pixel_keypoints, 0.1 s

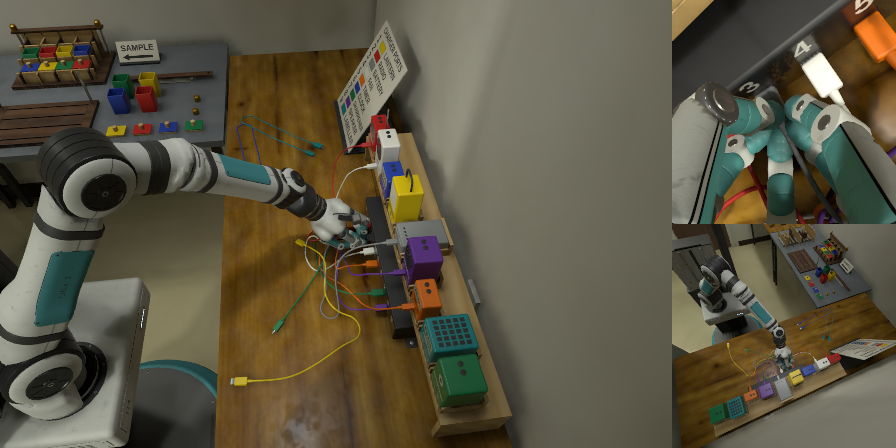R 56 34 1100, 65 43 62, -75 47 46, 4, tips 0 -13 143, 13 -3 151, 6 5 146, -7 5 146, -15 -4 148. Base. Camera 906, 1 -63 -78

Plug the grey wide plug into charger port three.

R489487501530511495514525506t500489505i510496494m509515501r493515501l493497499 B500500500
